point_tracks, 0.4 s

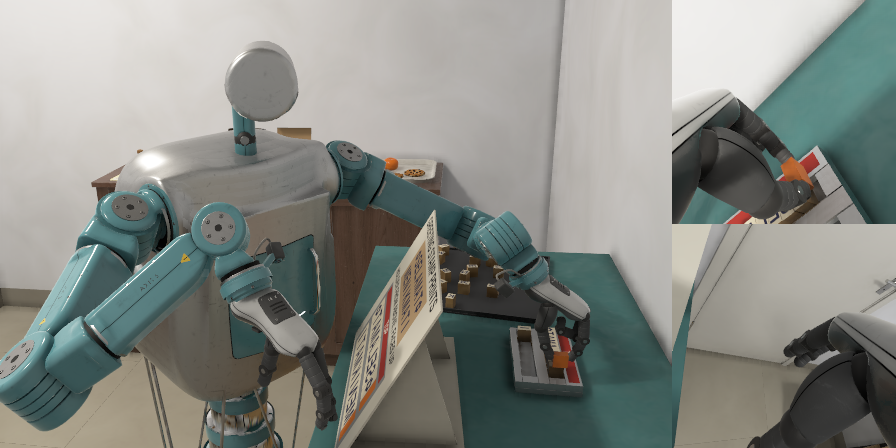R -52 213 847, 3 95 32, 71 21 -68, 96, tips 15 -12 123, 21 106 124, 4 106 125. L 375 216 1135, 2 94 33, -98 -4 17, 9, tips 15 -30 124, 15 -64 125, 7 -45 63. Base. Camera 650, -3 -95 -32
0: (288.6, 307.0, 0.808)
1: (263.9, 377.4, 0.886)
2: (326.0, 412.8, 0.807)
3: (0.015, -0.012, 0.123)
4: (0.021, 0.106, 0.124)
5: (0.004, 0.106, 0.125)
10: (566.8, 286.7, 1.095)
11: (550.8, 351.5, 1.138)
12: (568.8, 352.8, 1.133)
13: (0.015, -0.030, 0.124)
14: (0.015, -0.064, 0.125)
15: (0.007, -0.045, 0.063)
base: (0.000, 0.000, 0.000)

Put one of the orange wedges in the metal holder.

0: (288.5, 307.0, 0.808)
1: (263.8, 377.4, 0.886)
2: (326.0, 412.8, 0.807)
10: (565.2, 290.4, 1.098)
11: (552.3, 355.3, 1.139)
12: (564.8, 356.2, 1.136)
13: (0.016, -0.045, 0.120)
14: (0.017, -0.050, 0.121)
15: (0.007, -0.044, 0.063)
